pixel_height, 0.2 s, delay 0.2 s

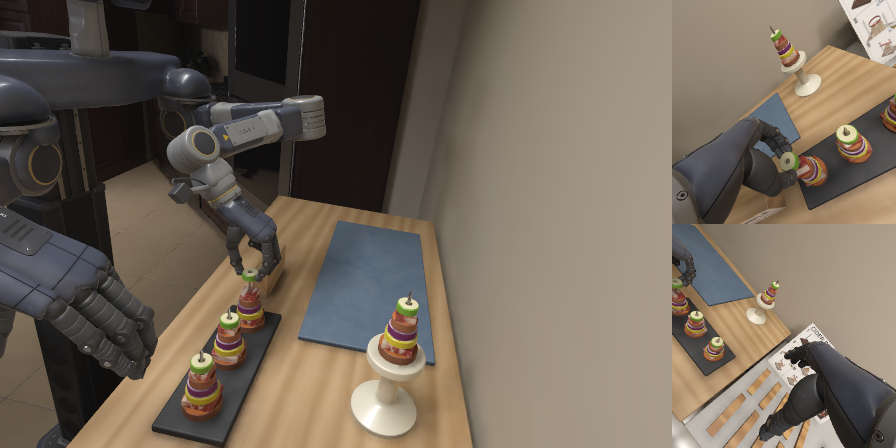R -199 269 268, 0 100 1, 98 0 18, 96, tips 15 -12 123, 21 106 124, 4 106 125, -13 107 122, -28 104 102. L -109 406 635, 0 100 0, -99 0 15, 23, tips 15 -27 124, 24 -65 125, 6 -64 125, -10 -42 56, -22 -41 51. Base. Camera 542, 5 42 91, 99 -12 0

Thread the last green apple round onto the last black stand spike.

R069346273500500500500 L250283108500500500485t501491498i499506498m500503499r500500500l501500500 B500500500
